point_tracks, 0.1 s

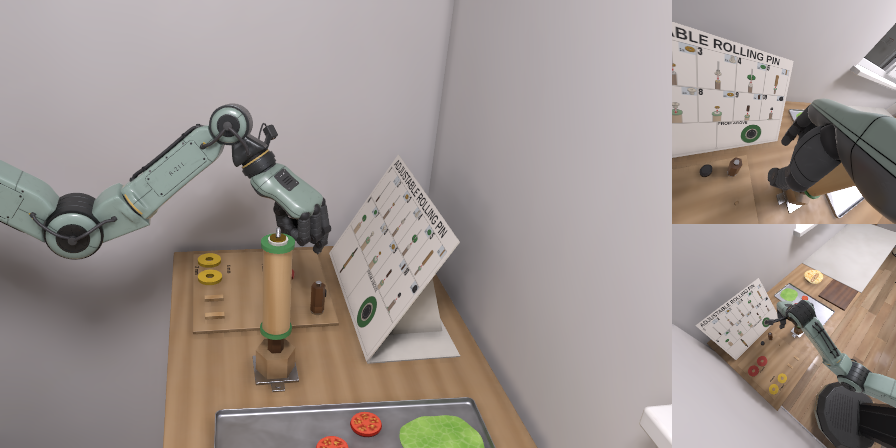R -63 33 1303, 4 83 56, 86 26 -44, 28, tips 19 23 149, 20 88 150, 8 52 89, -13 48 79. Camera 1643, 6 -89 -46
0: (298.0, 186.4, 1.236)
1: (291.9, 236.6, 1.314)
2: (313.0, 243.4, 1.293)
3: (0.019, 0.023, 0.149)
4: (0.020, 0.088, 0.150)
5: (0.008, 0.052, 0.089)
6: (-0.013, 0.048, 0.079)

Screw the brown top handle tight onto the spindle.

0: (306.1, 202.6, 1.275)
1: (296.3, 252.8, 1.345)
2: (317.4, 258.5, 1.329)
3: (0.019, 0.023, 0.148)
4: (0.020, 0.086, 0.150)
5: (0.008, 0.052, 0.090)
